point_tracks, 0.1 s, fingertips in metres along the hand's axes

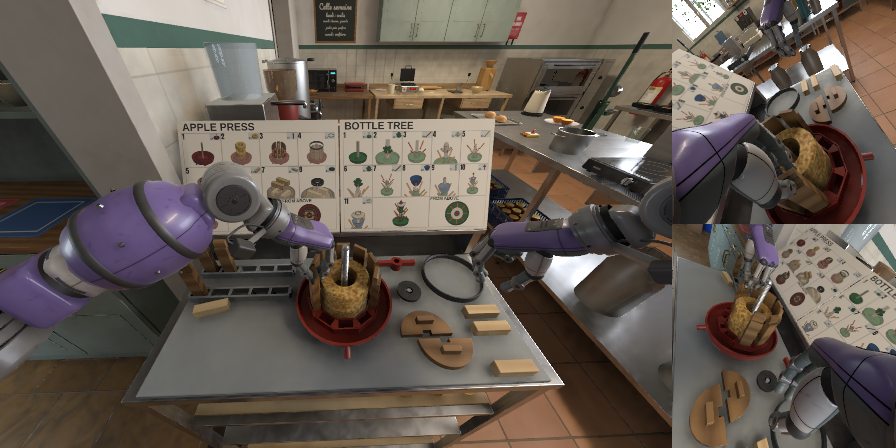R 280 97 395, 0 79 61, -73 -42 54, 22, tips 15 28 124, 24 65 125, 6 65 125, -10 40 66. L -41 96 442, -1 79 62, -94 21 -28, 5, tips 15 -37 124, 24 -56 125, 6 -57 125, -10 -43 56. Base. Head -12 38. Camera 517, 0 -79 -61
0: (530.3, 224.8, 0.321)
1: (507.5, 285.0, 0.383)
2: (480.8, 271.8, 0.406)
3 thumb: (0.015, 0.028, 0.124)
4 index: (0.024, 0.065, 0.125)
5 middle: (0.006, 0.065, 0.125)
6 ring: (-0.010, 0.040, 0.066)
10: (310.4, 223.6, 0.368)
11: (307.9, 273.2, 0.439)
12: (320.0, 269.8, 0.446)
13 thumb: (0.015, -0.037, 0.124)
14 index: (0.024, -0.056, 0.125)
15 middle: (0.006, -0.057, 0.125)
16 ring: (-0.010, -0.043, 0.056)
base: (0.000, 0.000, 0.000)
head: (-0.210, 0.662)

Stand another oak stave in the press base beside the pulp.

0: (530.3, 224.8, 0.321)
1: (507.4, 284.9, 0.383)
2: (480.9, 271.9, 0.406)
5 middle: (0.006, 0.064, 0.125)
6 ring: (-0.010, 0.040, 0.065)
10: (310.1, 226.5, 0.372)
11: (308.8, 274.8, 0.443)
12: (318.5, 272.1, 0.449)
13 thumb: (0.016, -0.055, 0.117)
14 index: (0.022, -0.048, 0.122)
15 middle: (0.005, -0.048, 0.121)
16 ring: (-0.010, -0.042, 0.056)
head: (-0.208, 0.663)
